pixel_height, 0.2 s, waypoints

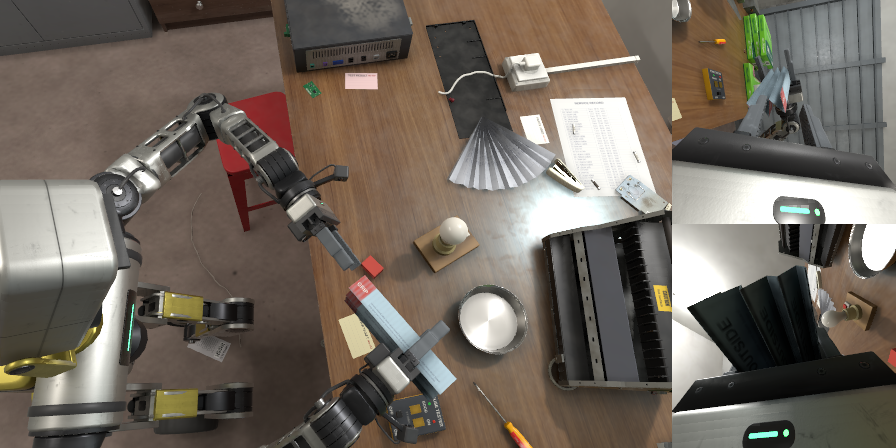R 164 731 91, 76 10 64, -8 100 -5, 60. L 26 701 205, 60 5 -80, -26 -93 -25, 47. Camera 1001, 1 93 36, 100 -1 0

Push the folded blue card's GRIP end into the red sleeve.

R432333271501500499480 L345253275523483514529
